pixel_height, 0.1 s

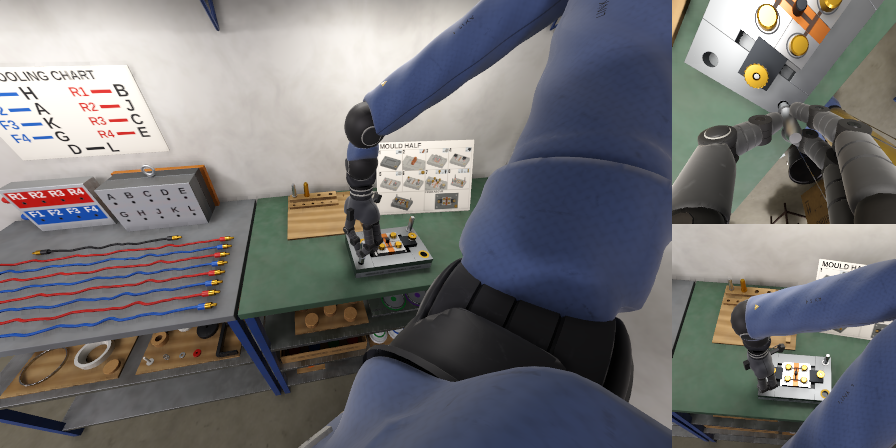R 75 501 476, 5 99 -12, 66 -13 -74, 1, tips 0 -12 175, 15 16 178, -15 8 176. Base. Head -44 40. Camera 609, 0 65 76, 100 0 0

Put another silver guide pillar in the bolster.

R360247108500500500499t500510496i500488496m500497499 B500500500 E500500
